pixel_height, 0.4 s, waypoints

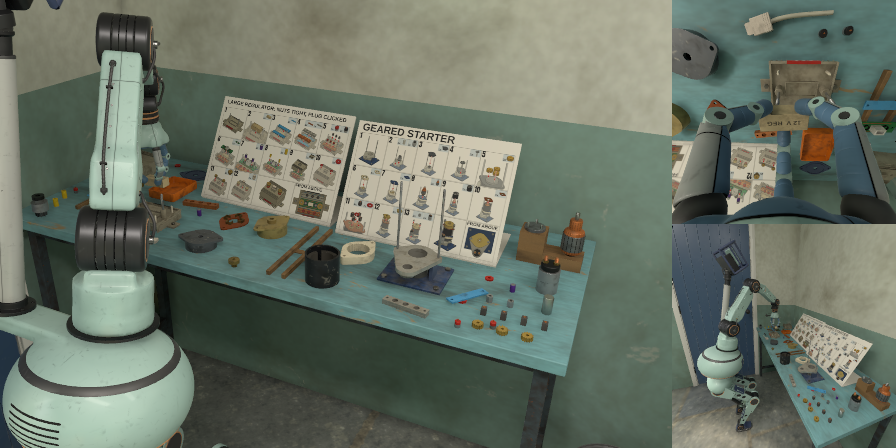R -459 648 1580, 1 100 -1, -58 2 81, 33, tips 0 -24 146, 21 11 146, -24 13 147. Base. Camera 783, 1 44 90, 100 -1 0

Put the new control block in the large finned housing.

R144181116500500501499t501500500i500501500m502498499 B500500500
